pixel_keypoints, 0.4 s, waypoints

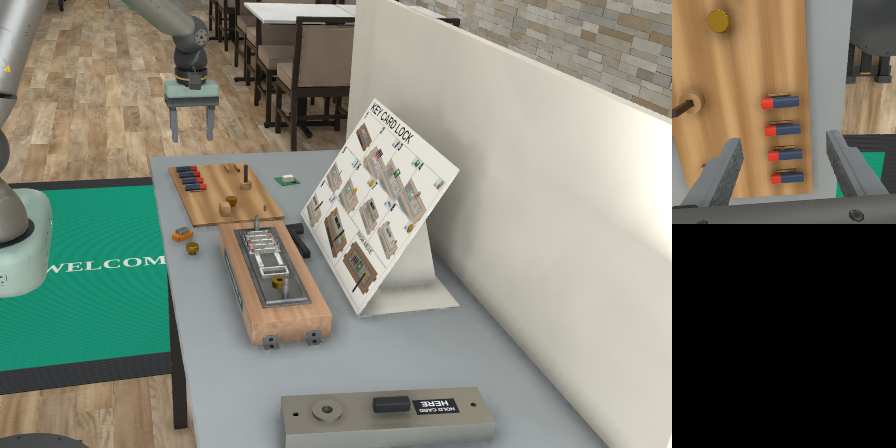R -322 -199 1580, -7 90 43, -93 10 -35, 66. Base. Camera 656, 6 -90 -43

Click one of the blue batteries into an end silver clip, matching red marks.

R359364531378436529341440530
